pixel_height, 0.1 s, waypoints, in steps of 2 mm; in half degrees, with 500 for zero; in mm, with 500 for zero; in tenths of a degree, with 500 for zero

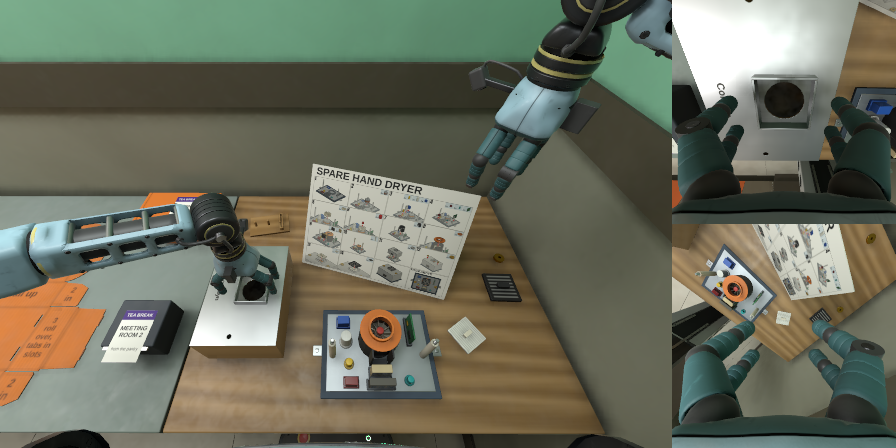R 242 261 311, 0 100 0, 72 0 70, 58, tips 18 -38 130, 19 37 131, -19 37 131, -19 -37 131. L -198 554 280, 0 100 -1, 100 0 0, 97, tips 19 57 131, 19 -56 131, -19 -56 131, -19 57 131. Base. Camera 1527, 0 77 63, 100 0 0

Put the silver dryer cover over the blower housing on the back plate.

R496172633500500500501t500500500i500501500m500501500r500499500 L252284476500500501499t499500501i500500501m500500500r500500501 B500500500
